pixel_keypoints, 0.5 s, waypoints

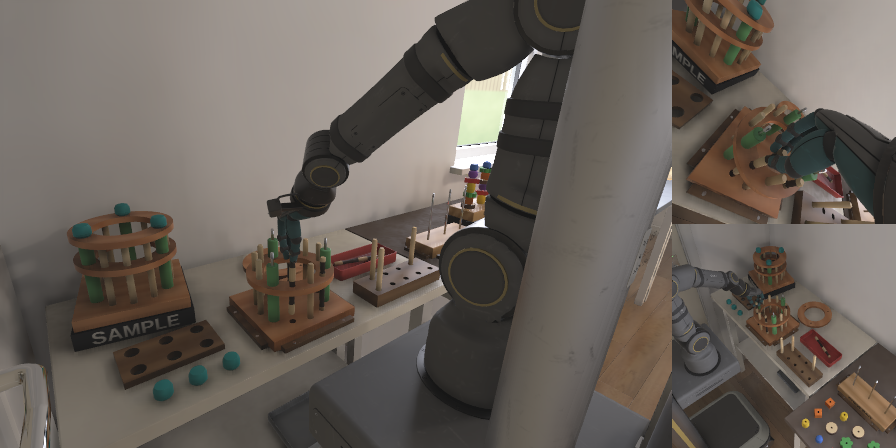R -80 54 660, -3 94 35, -48 -32 82, 5, tips 13 30 104, 20 45 105, 6 49 106. Base. Camera 442, 3 -94 -34

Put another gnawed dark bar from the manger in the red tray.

R470322474468432472462428466t500506499i500499500m499495498 B500500500
